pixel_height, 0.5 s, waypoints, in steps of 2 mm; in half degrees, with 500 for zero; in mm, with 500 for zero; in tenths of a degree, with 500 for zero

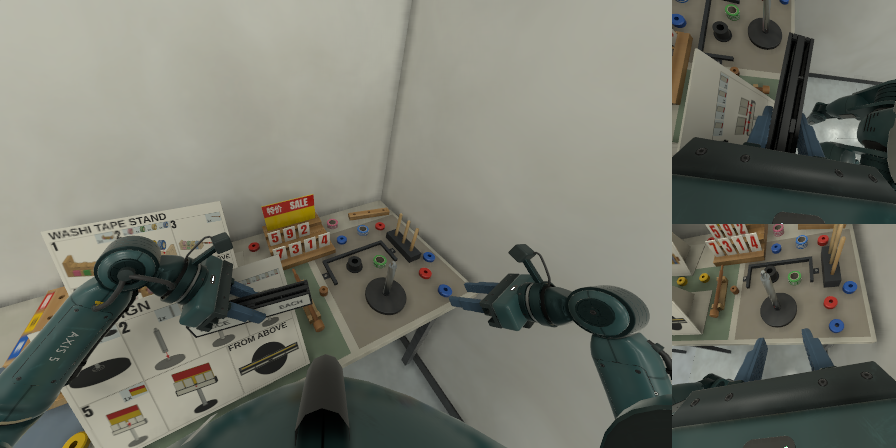R 279 434 273, -41 72 56, 81 0 58, 49. L -151 400 223, 61 78 12, 27 -7 -96, 32. Base. Camera 1445, 0 65 76, 100 0 0

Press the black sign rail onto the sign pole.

R463293505 L280298524500498500469 B500500500
